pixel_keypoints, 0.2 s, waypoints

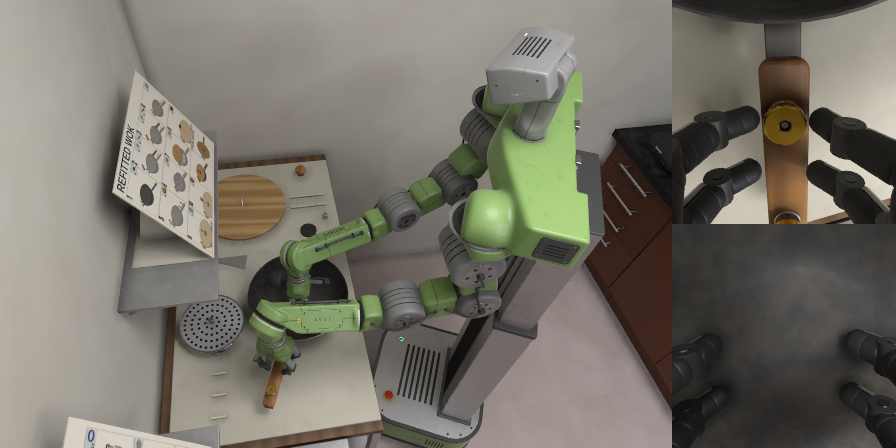R -113 243 1467, -4 63 78, -1 78 -63, 71, tips 18 -43 146, 18 43 146, -18 43 147, -18 -43 146. L -156 373 1268, -3 63 78, 97 21 -13, 29, tips 18 22 147, 18 -23 147, -18 -22 147, -18 23 147. Base. Camera 1327, 2 -63 -78

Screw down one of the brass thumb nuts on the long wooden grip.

R462587508465601506463635510t500500500i500498501m500500500r500506501 L443674502453696511441710493t500500500i500501500m500500500r500500500 B500500500
